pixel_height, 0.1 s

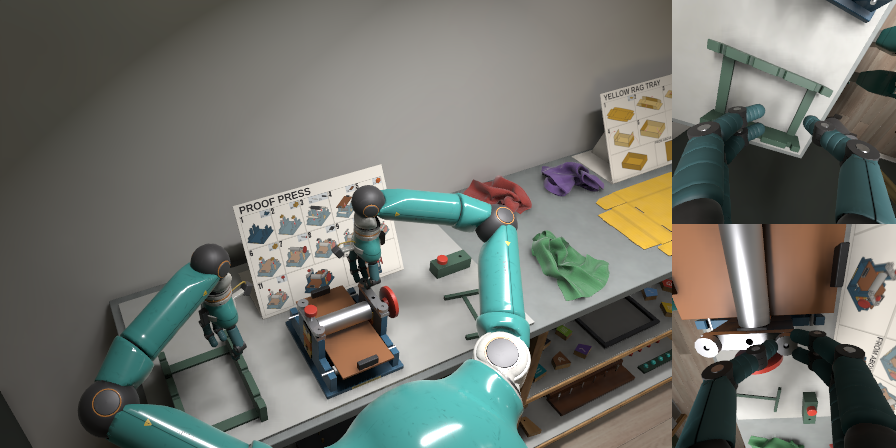R 65 1014 1048, 0 100 1, -45 -1 89, 14, tips 0 -15 144, 12 15 146, -12 16 146. L -232 996 833, 1 100 -1, 70 -1 -71, 42, tips 0 30 146, 12 -29 146, -12 -29 146. Base. Camera 1177, 0 63 78, 100 0 0

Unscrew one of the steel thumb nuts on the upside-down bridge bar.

R364279164500441500486t500511495i500491497m500490496 L226345181t500500500m500500500 B500500500
